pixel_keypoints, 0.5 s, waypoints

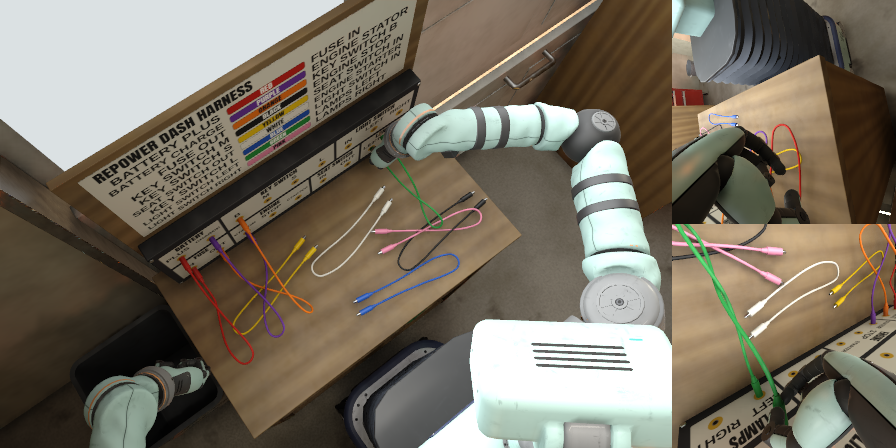R 101 -162 1058, 9 -47 88, -66 64 40, 1, tips 16 29 91, 15 48 92, 6 38 52. L -266 236 903, -38 -20 90, -91 -10 -40, 10, tips 14 -23 90, 14 -56 91, 5 -36 63. Base. Camera 1075, 0 -31 -95

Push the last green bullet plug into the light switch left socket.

R548411500552373501546382499t499508495i502492495m500499501 L353756500t500500500i499500500m500500500 B500500500
